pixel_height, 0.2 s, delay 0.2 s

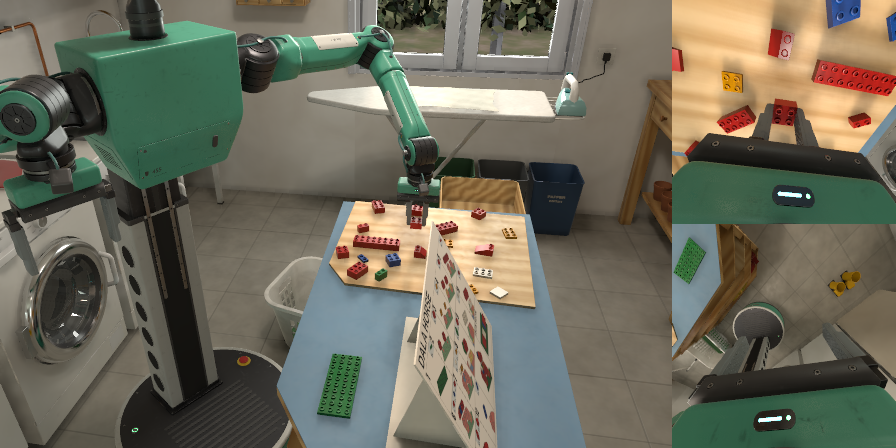R -385 427 673, 0 100 0, -71 0 -71, 110. L 211 772 1336, 0 100 1, -98 0 20, 31. Base. Camera 840, -1 50 86, 100 2 0

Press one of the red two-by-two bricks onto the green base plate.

R073248413500500500500 L399236077500500500469 B500500500
